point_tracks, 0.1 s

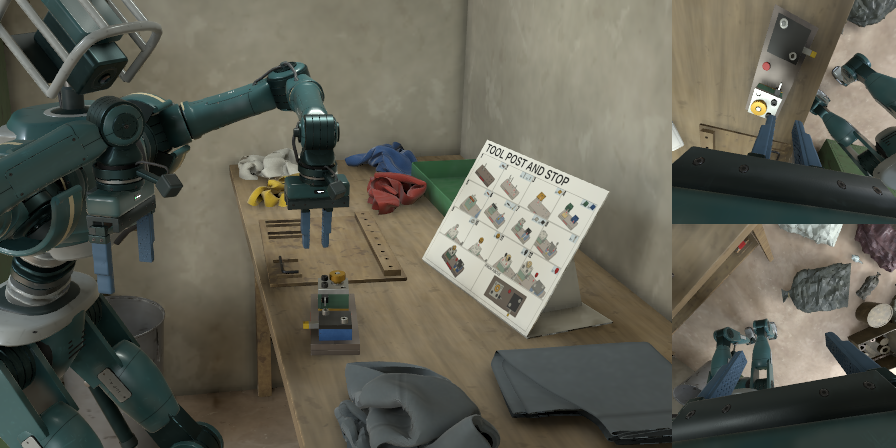R -292 62 1234, 0 95 32, -25 31 -92, 110. L -37 30 1620, -3 91 42, -98 5 -19, 24. Base. Camera 1519, 0 -95 -32
0: (119.6, 184.8, 1.195)
1: (146.8, 251.3, 1.293)
2: (103.3, 284.8, 1.174)
10: (316.2, 178.5, 1.569)
11: (302.6, 239.9, 1.615)
12: (326.5, 238.6, 1.624)
base: (0.000, 0.000, 0.000)

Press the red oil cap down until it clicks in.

0: (119.6, 184.9, 1.195)
1: (146.8, 251.4, 1.293)
2: (103.3, 284.9, 1.174)
10: (316.3, 178.6, 1.569)
11: (302.7, 240.1, 1.615)
12: (326.5, 238.8, 1.624)
